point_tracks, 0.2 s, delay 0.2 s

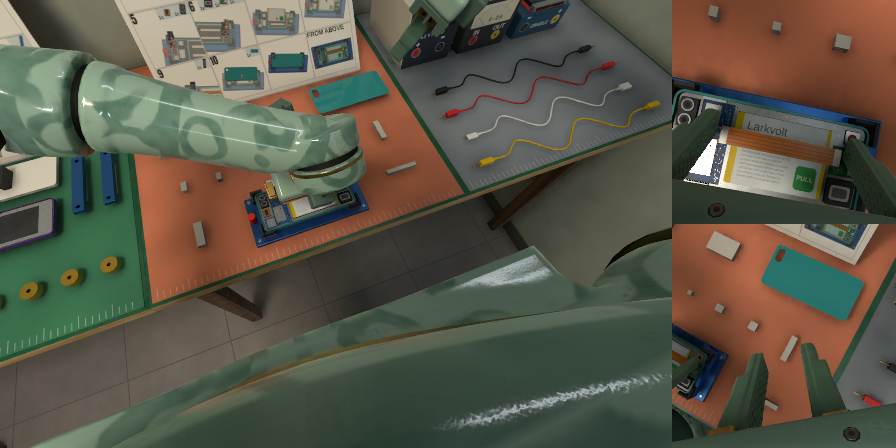R 102 -268 437, -37 17 91, 49 -80 35, 29. L -48 -65 509, -17 4 98, 94 -31 18, 104. Base. Camera 480, 0 -41 -91
0: (468.0, -38.1, 0.327)
1: (397.5, 51.3, 0.428)
2: (411.0, 31.9, 0.445)
10: (314.1, 170.3, 0.391)
11: (340.6, 175.1, 0.520)
12: (271.8, 195.6, 0.498)
base: (0.000, 0.000, 0.000)

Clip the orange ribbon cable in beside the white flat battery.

0: (467.9, -38.2, 0.327)
1: (397.4, 51.2, 0.428)
2: (410.9, 31.9, 0.445)
10: (314.0, 167.5, 0.385)
11: (340.7, 173.1, 0.514)
12: (271.0, 193.7, 0.492)
